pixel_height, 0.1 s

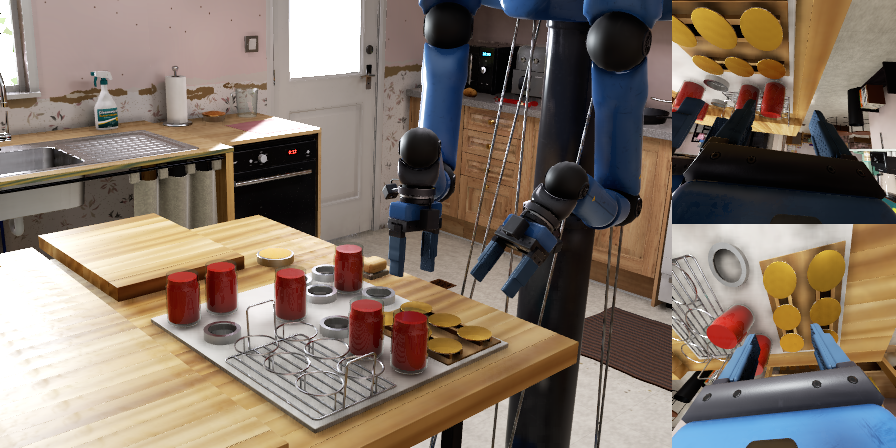R 150 524 1399, -3 99 -14, 76 11 64, 72. L 289 519 1323, -60 73 -33, 48 0 -88, 76. Base. Camera 669, 0 30 95, 100 -1 0

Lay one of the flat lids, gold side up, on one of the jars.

R411265147500500500500 L493278151500500500500 B513520503
